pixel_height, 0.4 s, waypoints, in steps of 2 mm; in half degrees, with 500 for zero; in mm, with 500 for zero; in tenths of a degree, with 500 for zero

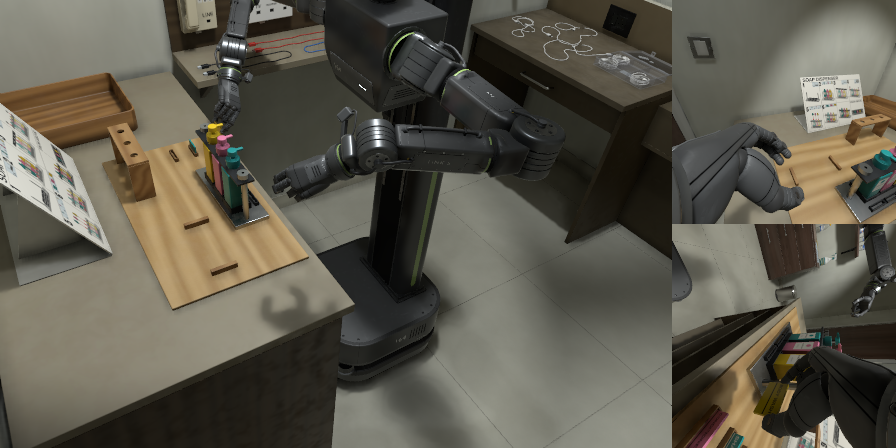R -276 794 1281, -51 81 -30, 52 1 -85, 27, tips 12 11 105, 12 64 105, 5 37 54, -9 34 48, -18 34 44. L -56 637 838, -34 76 56, 85 0 52, 36, tips 12 -15 104, 20 -63 106, 5 -63 106, -9 -34 56, -18 -33 50. Base. Camera 1698, 3 66 75, 100 -4 0

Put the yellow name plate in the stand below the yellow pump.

R231150438500499500485t500508499i501492499m500500500r500500500l500500500 L290181530t500501501m500499500l500500500 B500500500
